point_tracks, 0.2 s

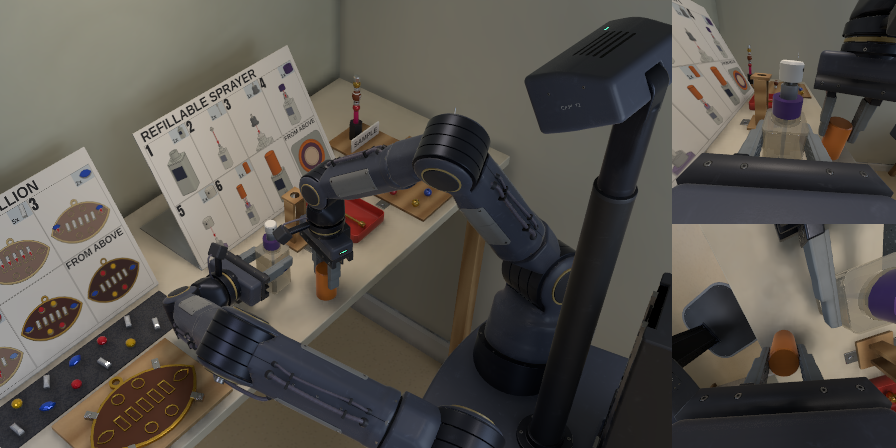R -18 96 1618, 0 74 68, -56 -56 61, 37. L -116 60 1628, 64 -41 65, 76 43 -48, 49. Base. Camera 1214, 0 -74 -67
0: (324.7, 227.5, 1.537)
1: (333.9, 283.0, 1.601)
2: (317.2, 265.0, 1.636)
10: (228.8, 283.2, 1.550)
11: (287.5, 262.9, 1.612)
12: (261.0, 246.5, 1.645)
base: (0.000, 0.000, 0.000)

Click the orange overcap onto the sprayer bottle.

0: (324.5, 220.2, 1.525)
1: (332.3, 274.8, 1.592)
2: (318.4, 259.9, 1.621)
10: (228.9, 283.2, 1.550)
11: (285.7, 261.7, 1.614)
12: (262.9, 247.5, 1.642)
